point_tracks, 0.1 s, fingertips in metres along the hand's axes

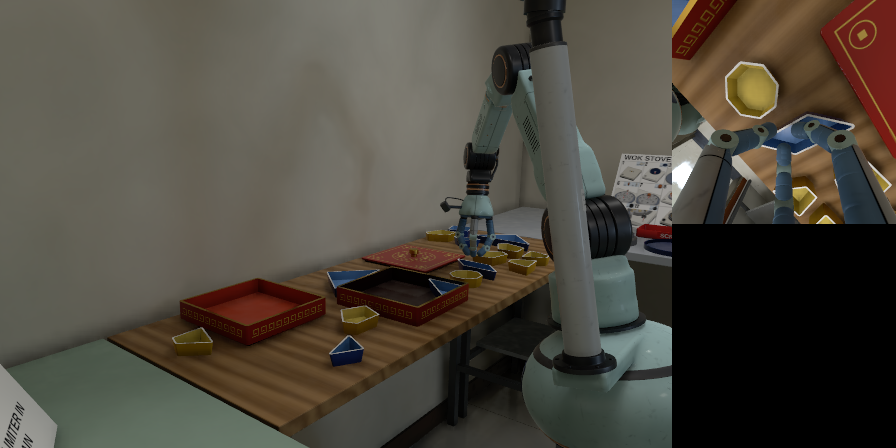R 367 72 1517, -5 100 4, 31 -3 95, 20, tips 0 -18 146, 16 9 146, -15 9 147. Base. Camera 447, 0 -98 -20
0: (475.6, 205.0, 1.511)
1: (472.3, 250.6, 1.498)
2: (473.5, 249.5, 1.536)
3 thumb: (0.000, -0.018, 0.146)
4 index: (0.016, 0.009, 0.146)
5 middle: (-0.015, 0.009, 0.147)
base: (0.000, 0.000, 0.000)

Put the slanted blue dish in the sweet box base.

0: (482.2, 203.8, 1.534)
1: (475.1, 248.3, 1.526)
2: (480.2, 247.6, 1.560)
